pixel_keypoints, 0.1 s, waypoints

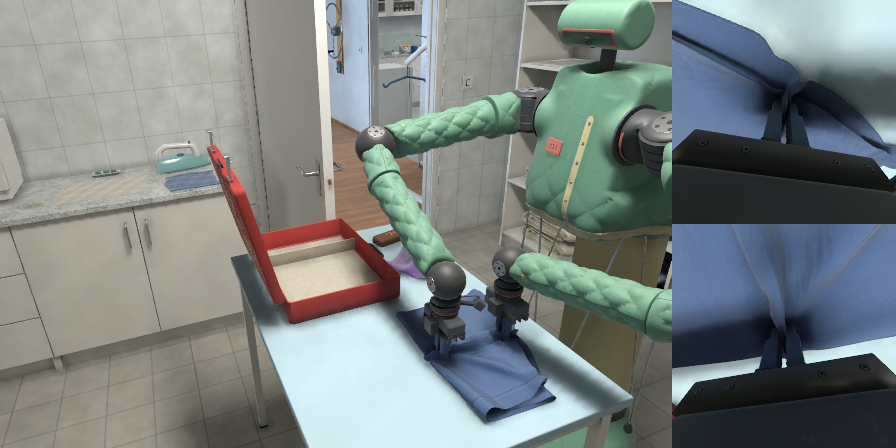R 261 318 1196, 4 91 41, 36 37 -86, 7. L 429 285 1254, 4 91 41, 36 37 -85, 8. Base. Camera 808, -4 -91 -41

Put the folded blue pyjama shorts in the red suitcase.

R608614489602673487607680492 L670589489668651493663645488 B500500500
